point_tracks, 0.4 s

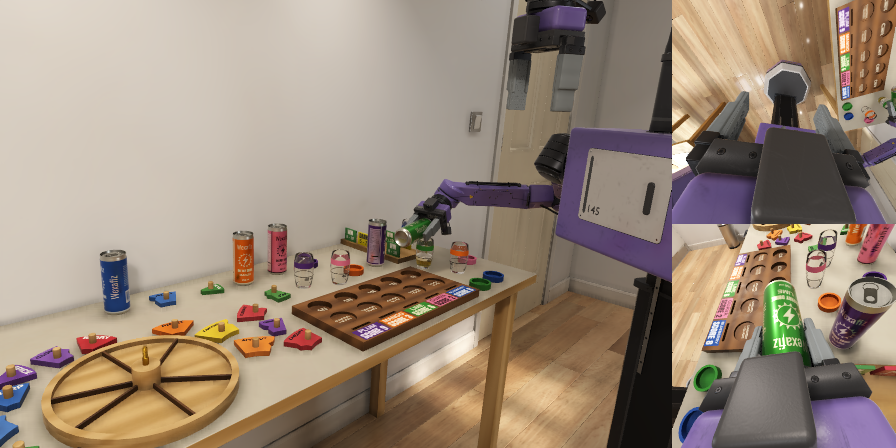R 228 26 1359, -59 58 -57, -77 -18 61, 55. L 295 -178 703, -4 97 25, -24 -25 94, 94. Base. Camera 466, 4 -97 -25
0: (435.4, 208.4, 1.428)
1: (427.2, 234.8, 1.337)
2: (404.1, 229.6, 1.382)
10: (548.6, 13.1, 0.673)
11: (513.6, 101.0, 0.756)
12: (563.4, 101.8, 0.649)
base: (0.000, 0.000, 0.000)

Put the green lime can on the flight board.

0: (432.9, 203.0, 1.408)
1: (425.8, 236.9, 1.338)
2: (404.4, 232.0, 1.380)
10: (548.7, 13.1, 0.673)
11: (513.7, 101.0, 0.756)
12: (563.6, 101.8, 0.649)
